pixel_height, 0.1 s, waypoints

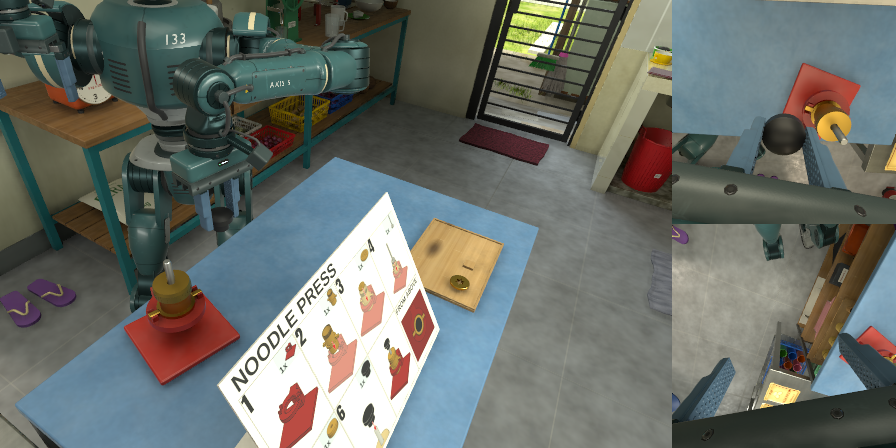R -498 313 733, 0 100 0, 100 0 5, 110. L -157 425 558, 0 100 1, -64 1 -77, 40. Base. Camera 662, 4 61 79, 100 -7 0

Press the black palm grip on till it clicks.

R034091349500500500500 L187225235499501499461 B500500500
